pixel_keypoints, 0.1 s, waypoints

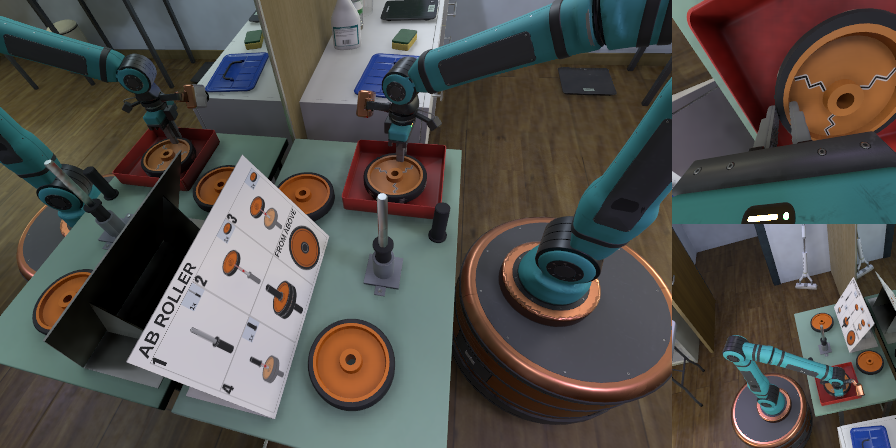R 183 -195 993, 12 60 79, -35 77 -53, 17. Camera 734, -12 -60 -79

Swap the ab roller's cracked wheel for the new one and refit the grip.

R565343503564392498563400507
